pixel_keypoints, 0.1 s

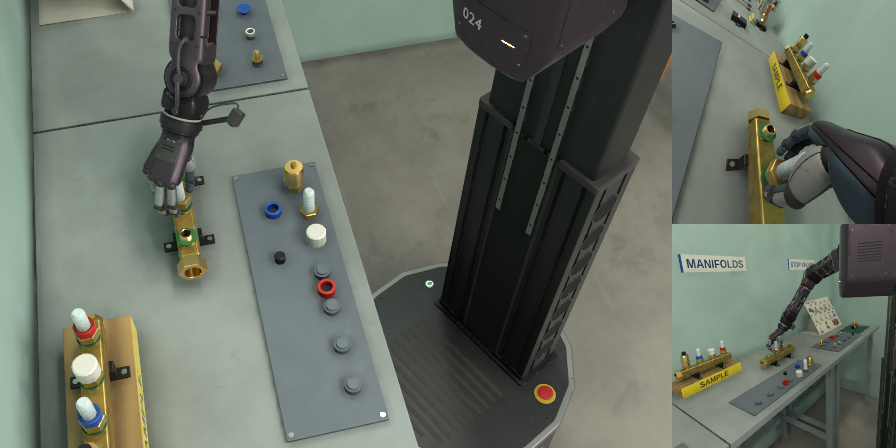R -248 -41 1321, -1 59 81, -43 73 -54, 37, tips 12 14 104, 20 64 105, 5 65 105, -8 34 55, -18 33 50. Base. Camera 1123, 0 -60 -80

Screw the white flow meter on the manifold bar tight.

R333384502346439503343480500t500500500i500500500m500501500r500500500l500500500 B500500500
